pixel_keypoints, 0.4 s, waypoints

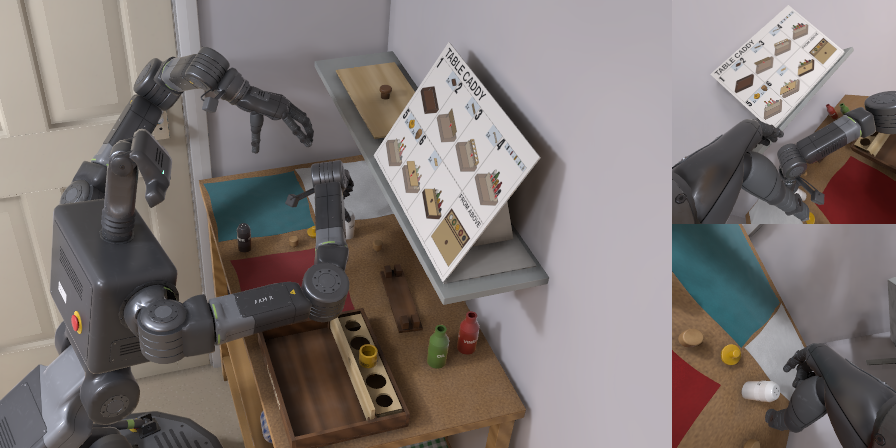R 16 -40 2186, 39 63 67, -28 -62 74, 41, tips 15 9 124, 15 86 126, 6 43 74, -10 40 66, -21 39 60. L -116 -170 1874, 24 76 60, -97 12 23, 96, tips 15 12 123, 21 -106 124, 4 -106 125, -13 -107 122, -28 -104 102. Base. Camera 1468, 2 -77 -64

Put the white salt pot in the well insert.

R491440512513499511505474513t500500500i500500500m500500499l500500500 L429309500419386500471374500 B500500500
